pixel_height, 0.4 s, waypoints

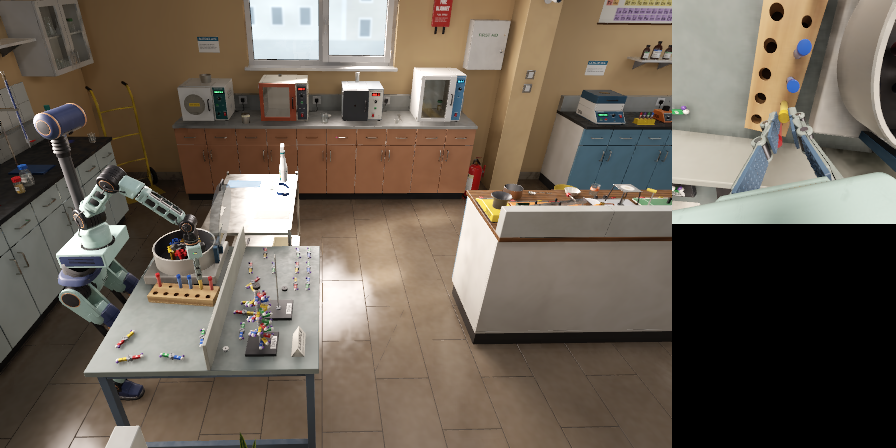R -641 1224 1596, 1 100 0, -42 0 91, 18. Base. Camera 1351, 1 51 86, 100 -1 0

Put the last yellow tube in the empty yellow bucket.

R193255216500500500495 B500500500
